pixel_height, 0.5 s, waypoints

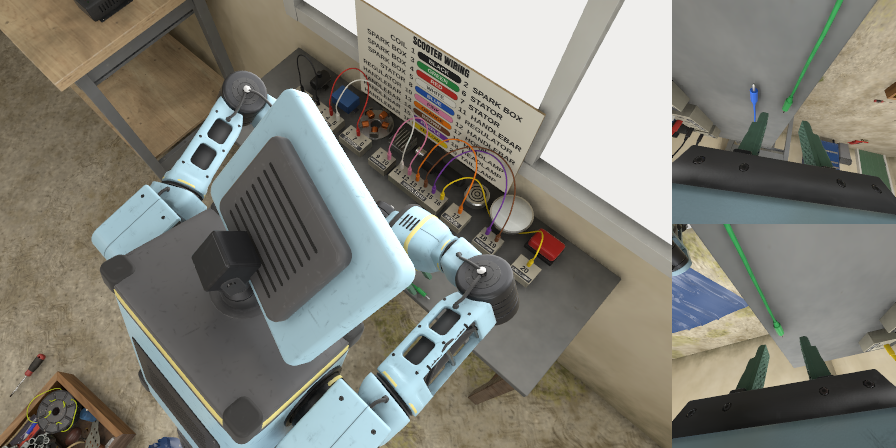R 93 1141 350, 44 78 -44, 73 -2 68, 44. L -166 1142 605, -45 78 44, -68 2 -74, 44. Base. Camera 1189, -9 91 41, 100 10 0

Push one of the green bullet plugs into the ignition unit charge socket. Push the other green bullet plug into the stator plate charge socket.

R418283039495496499500 L314194038501503506500 B500501500
